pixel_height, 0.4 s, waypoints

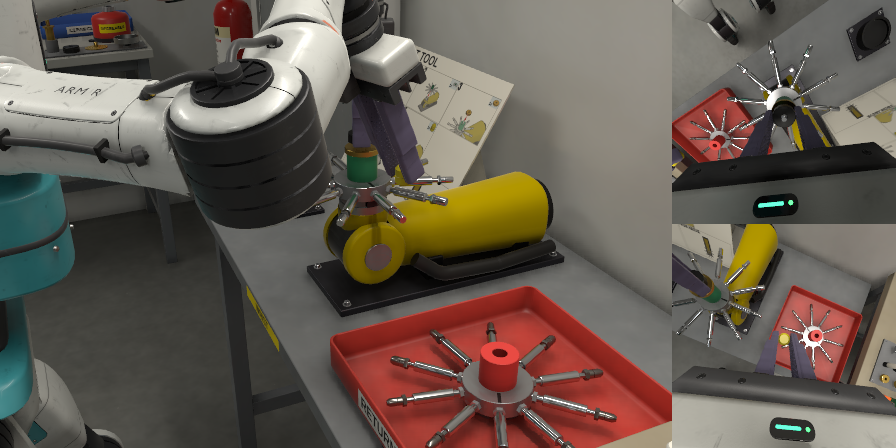R 69 298 757, 33 91 24, 60 0 -80, 20. L 27 328 969, 0 100 0, 1 0 100, 41. Camera 581, -1 44 90, 100 3 0

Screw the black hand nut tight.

R402165284500500500480 L361131253500499499515
